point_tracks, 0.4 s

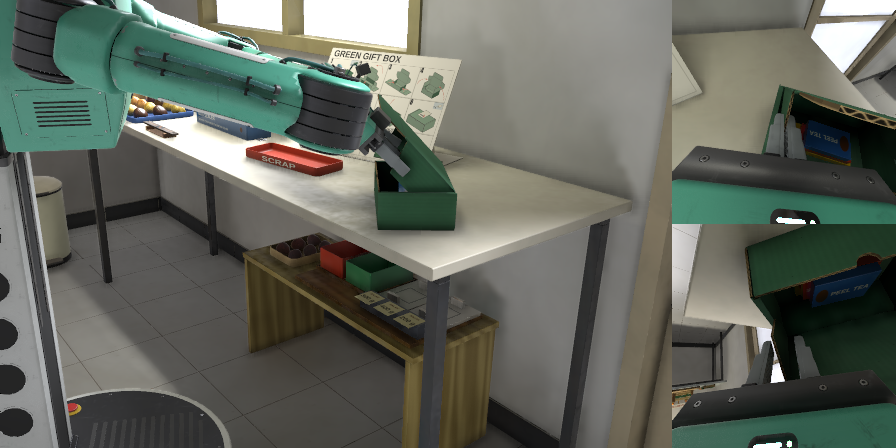R 127 -112 1319, 71 67 22, 10 -41 91, 28. L 128 -181 1508, 83 52 20, 5 29 -96, 2. Base. Camera 483, 0 -94 -35
0: (357.2, 120.6, 1.293)
1: (401.2, 168.6, 1.298)
2: (401.4, 160.4, 1.341)
10: (348.2, 109.7, 1.484)
11: (394.2, 141.0, 1.497)
12: (392.9, 139.3, 1.518)
base: (0.000, 0.000, 0.000)

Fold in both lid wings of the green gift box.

0: (347.3, 111.5, 1.284)
1: (391.9, 159.7, 1.288)
2: (391.9, 152.2, 1.332)
10: (348.5, 110.0, 1.485)
11: (394.2, 141.4, 1.499)
12: (393.0, 139.9, 1.518)
